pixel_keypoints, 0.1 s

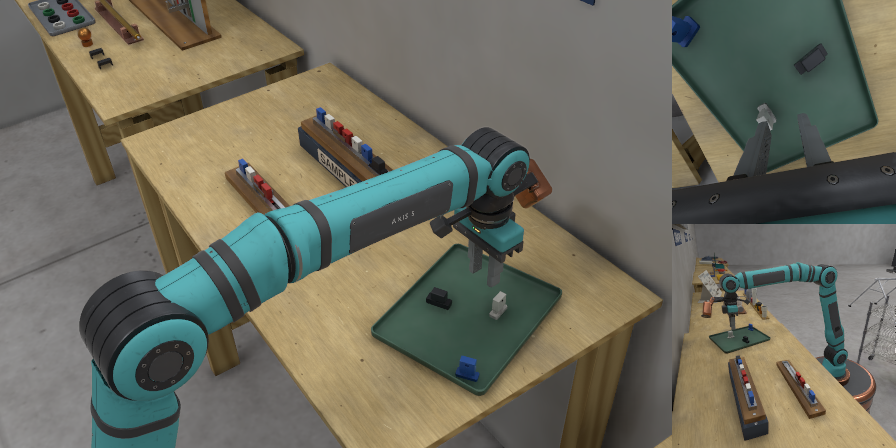R 247 79 1215, 8 76 65, -57 -50 66, 32. Base. Camera 1827, -8 -76 -64

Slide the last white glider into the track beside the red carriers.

R667507494675599496649578492 B500500500
